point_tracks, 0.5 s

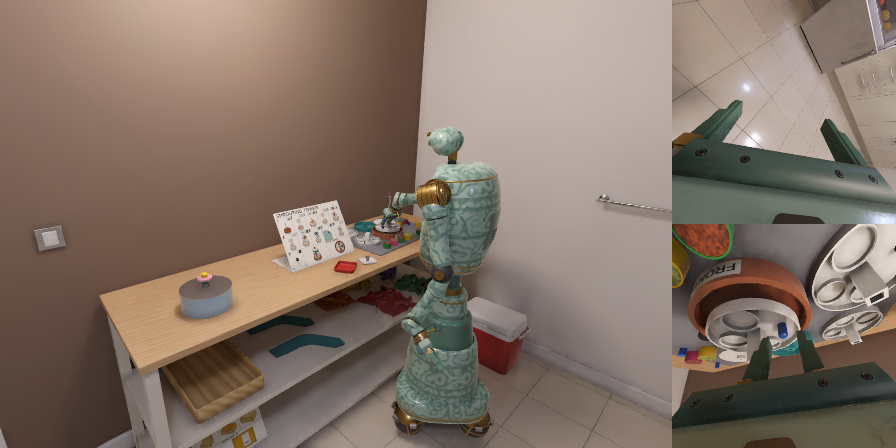R 297 -7 2173, -31 62 72, -85 16 -50, 35. L 438 599 1517, 49 76 -42, -29 -31 -91, 110. Base. Camera 1621, 0 -95 -30
0: (393.0, 208.9, 2.086)
1: (388.1, 221.1, 2.186)
2: (380.9, 222.6, 2.159)
10: (422.4, 340.1, 1.567)
11: (438.9, 366.6, 1.458)
12: (439.7, 365.1, 1.576)
base: (0.000, 0.000, 0.000)

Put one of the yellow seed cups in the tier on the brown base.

0: (406.8, 207.9, 2.090)
1: (399.3, 222.2, 2.183)
2: (394.3, 225.8, 2.117)
